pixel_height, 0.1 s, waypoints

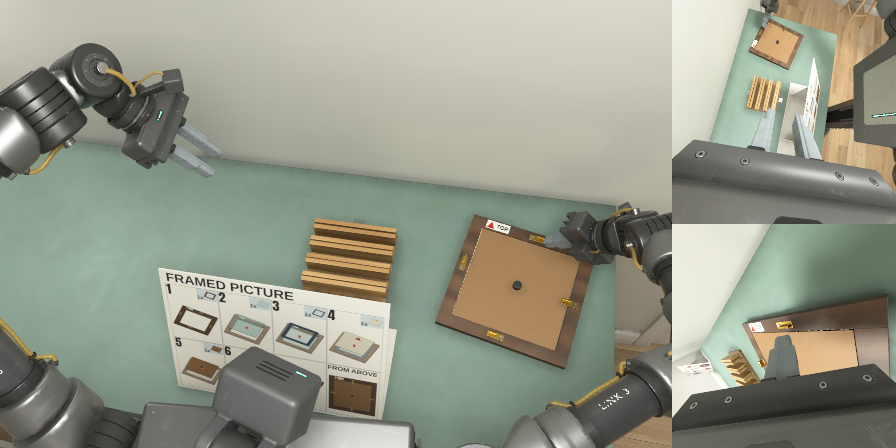R 323 1241 583, -55 77 33, 65 64 -40, 0. L -271 790 529, 56 82 -11, -19 0 -98, 26. Camera 1295, -9 88 46, 100 10 0

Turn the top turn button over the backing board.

R544231039500496499501 L206159505500500500500
